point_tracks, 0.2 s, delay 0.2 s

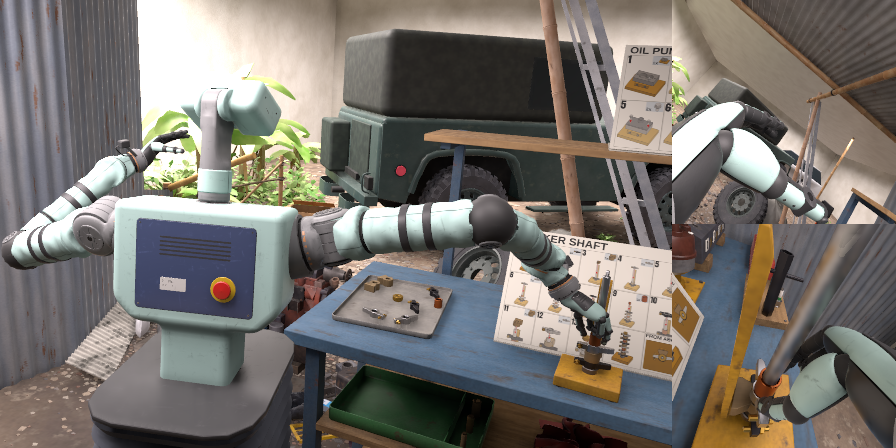R 555 242 1211, 27 85 46, 58 24 -78, 21, tips 13 16 104, 13 61 106, 5 38 54. L -419 -224 1540, 99 -11 4, 10 60 -79, 81, tips 13 10 103, 18 -89 104, 3 -89 105. Base. Camera 633, 5 -96 -26
0: (589.7, 291.3, 1.156)
1: (584.2, 331.8, 1.226)
2: (602.0, 339.2, 1.195)
3: (0.013, 0.016, 0.104)
4: (0.013, 0.061, 0.106)
5: (0.005, 0.038, 0.054)
10: (137.8, 145.8, 1.535)
11: (179.7, 150.2, 1.500)
12: (184.0, 132.5, 1.580)
13: (0.013, 0.010, 0.103)
14: (0.018, -0.089, 0.104)
15: (0.003, -0.089, 0.105)
base: (0.000, 0.000, 0.000)

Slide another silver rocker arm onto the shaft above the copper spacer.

0: (567.3, 282.3, 1.157)
1: (559.4, 322.2, 1.233)
2: (579.9, 331.5, 1.195)
3: (0.013, 0.011, 0.105)
4: (0.013, 0.068, 0.106)
5: (0.005, 0.037, 0.061)
10: (137.6, 145.8, 1.534)
11: (179.5, 150.2, 1.499)
12: (183.8, 132.4, 1.579)
